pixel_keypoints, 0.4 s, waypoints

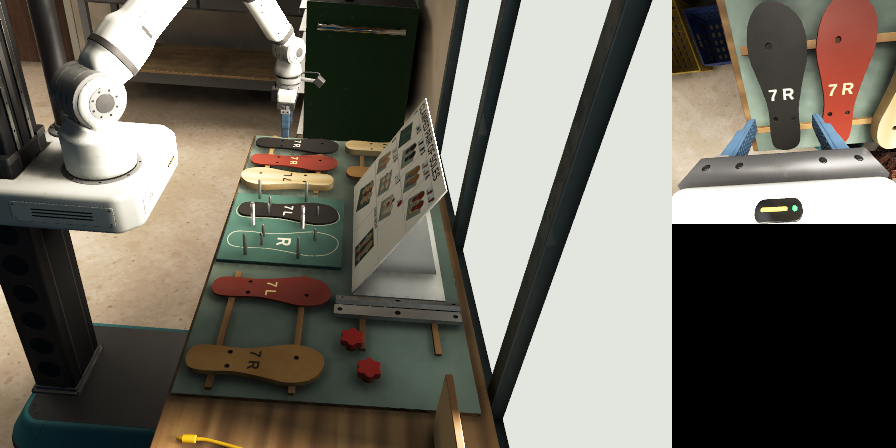R -140 -279 1664, -7 83 56, -3 56 -83, 80. Base. Camera 811, 6 -82 -57

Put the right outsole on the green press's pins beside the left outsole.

R452318516452368508450384524 B500500500
